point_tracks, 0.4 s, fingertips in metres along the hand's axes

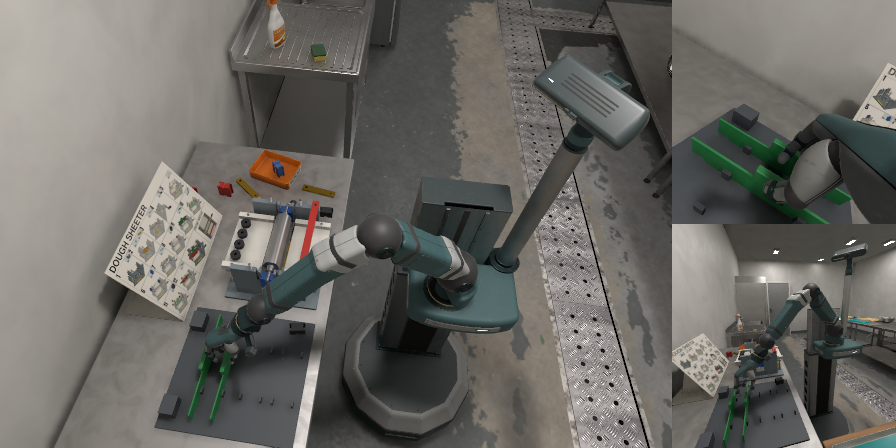R -309 370 1210, -6 80 59, -99 -12 6, 16, tips 15 25 124, 15 68 125, 6 43 74. Base. Camera 1305, 2 -59 -80
0: (217.7, 329.3, 1.139)
1: (228.4, 359.2, 1.209)
2: (215.6, 357.4, 1.211)
3 thumb: (0.015, 0.025, 0.124)
4 index: (0.015, 0.068, 0.125)
5 middle: (0.006, 0.043, 0.074)
base: (0.000, 0.000, 0.000)

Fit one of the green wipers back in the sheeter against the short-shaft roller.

0: (219.1, 330.6, 1.159)
1: (228.6, 359.8, 1.229)
2: (217.8, 358.3, 1.231)
3 thumb: (0.015, 0.029, 0.124)
4 index: (0.015, 0.064, 0.125)
base: (0.000, 0.000, 0.001)
